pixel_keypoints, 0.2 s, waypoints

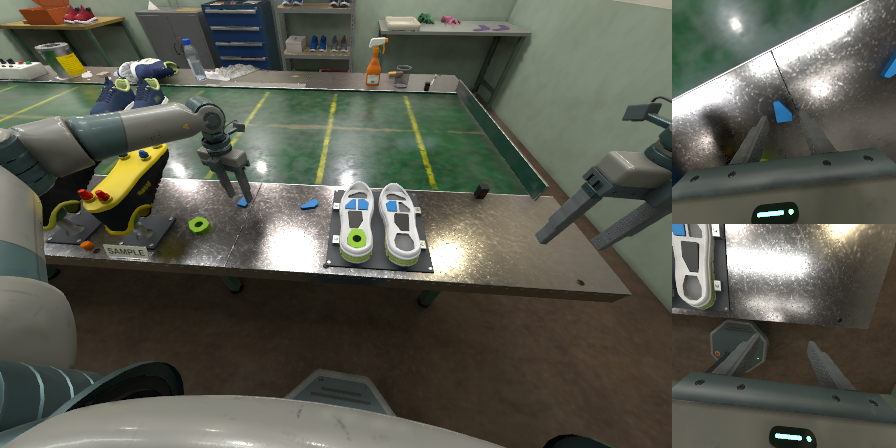R 442 27 418, 0 65 76, 99 11 -9, 88. L -315 -93 736, 0 65 76, 94 26 -22, 57. Base. Head 8 49. Camera 543, 0 -65 -76

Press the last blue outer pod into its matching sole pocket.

R800447501 L393419523416468521396459520 B500500500 E500500
